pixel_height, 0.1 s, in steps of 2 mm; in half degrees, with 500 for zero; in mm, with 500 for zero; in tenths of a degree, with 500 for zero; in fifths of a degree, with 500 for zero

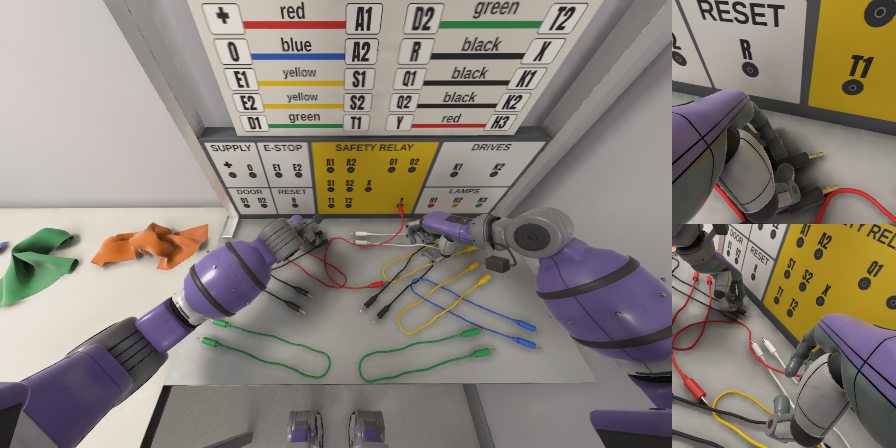R 189 447 275, -25 97 -1, -57 -14 81, 12, tips 18 28 107, 18 66 107, 6 44 74, -10 40 66. L -62 543 376, 47 86 17, 53 -12 -84, 0, tips 19 -35 106, 18 -56 109, 7 -44 64, -10 -42 56. Base. Head 0 52. Camera 1362, 0 79 62, 100 0 0

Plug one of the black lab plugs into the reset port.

R416248457t500500500i500500500m500500499r500500499 L305238414500500500499t502479487i505520486m500499499r500498499 B500500500
